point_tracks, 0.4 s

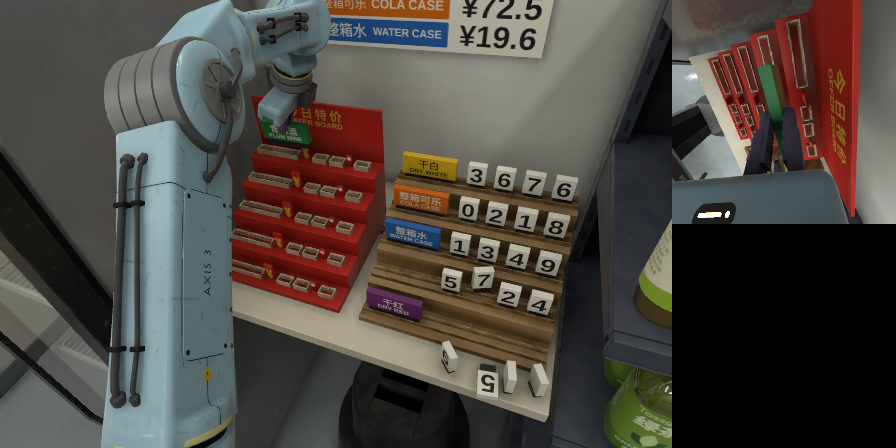R -91 -190 817, -17 56 81, 39 -72 58, 11. Base. Camera 678, -11 -72 -69
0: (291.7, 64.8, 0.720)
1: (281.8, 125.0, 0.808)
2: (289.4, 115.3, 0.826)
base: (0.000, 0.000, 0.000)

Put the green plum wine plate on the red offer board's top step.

0: (276.4, 65.0, 0.770)
1: (269.2, 120.1, 0.862)
2: (275.5, 112.1, 0.877)
